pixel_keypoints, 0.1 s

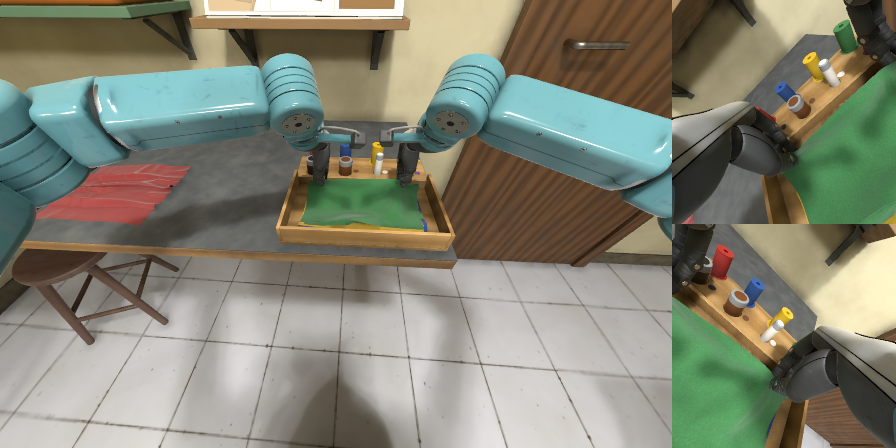R 145 -95 491, 1 68 74, 6 -74 67, 0, tips 16 40 124, 22 54 125, 4 53 124. L -32 -98 496, 0 67 74, -6 74 -67, 0, tips 16 -40 124, 21 -54 125, 4 -53 124. Base. Head 4 46. Camera 351, 0 -69 -72

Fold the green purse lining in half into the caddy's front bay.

R579355525566438527565430526t501501500i500498499m500500500 L481354527484437528485428527t501499500i500502499m500500500 E500500
